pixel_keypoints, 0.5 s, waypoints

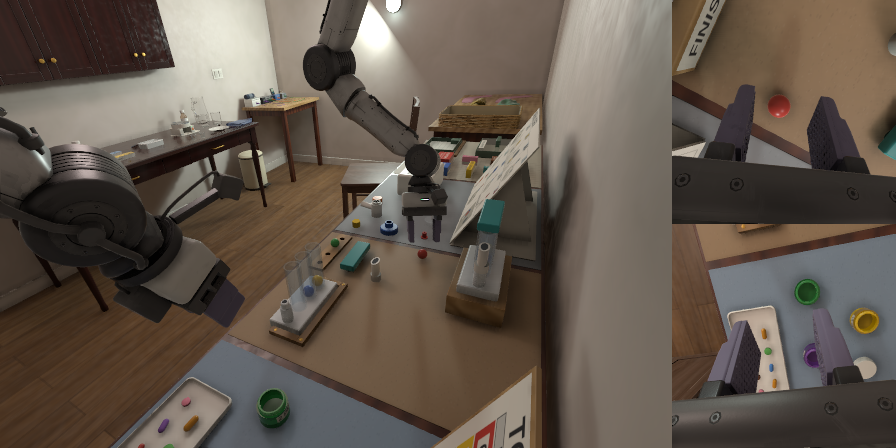R -145 89 379, 27 60 75, 88 16 -45, 46. L 205 29 765, 3 99 10, -99 2 13, 46. Base. Camera 470, -8 -88 -47

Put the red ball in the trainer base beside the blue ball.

R300526501 L584467527 B500500500
